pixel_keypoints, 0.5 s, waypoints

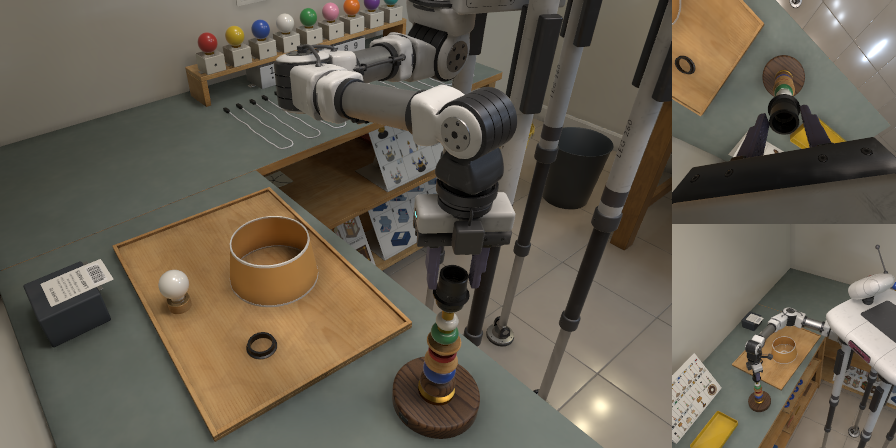R 155 71 693, 3 79 61, 100 -3 -1, 45. Base. Camera 762, -3 -79 -61

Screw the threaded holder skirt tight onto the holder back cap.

R627469500598579500635579499 B499500500
